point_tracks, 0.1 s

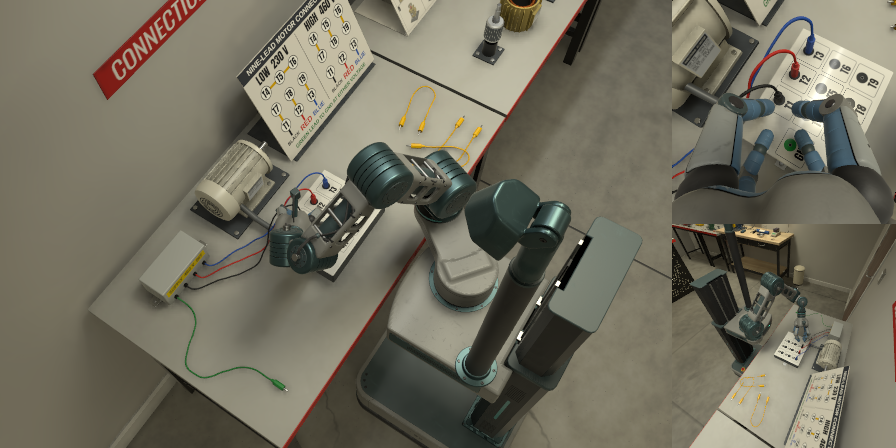R -84 5 1632, 7 -17 98, 68 73 7, 47, tips 0 -30 158, 27 0 157, 0 36 160, -35 0 160. Base. Camera 1539, -5 -46 -89
0: (294.2, 234.1, 1.514)
1: (291.3, 215.0, 1.629)
2: (310.1, 235.0, 1.634)
3: (0.000, -0.030, 0.158)
4: (0.027, 0.000, 0.157)
5: (0.000, 0.036, 0.160)
6: (-0.035, 0.000, 0.160)
base: (0.000, 0.000, 0.000)

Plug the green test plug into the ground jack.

0: (298.0, 239.0, 1.488)
1: (296.2, 220.6, 1.604)
2: (312.8, 238.2, 1.608)
3: (0.000, -0.028, 0.157)
4: (0.027, 0.000, 0.158)
5: (0.000, 0.029, 0.158)
6: (-0.028, 0.000, 0.158)
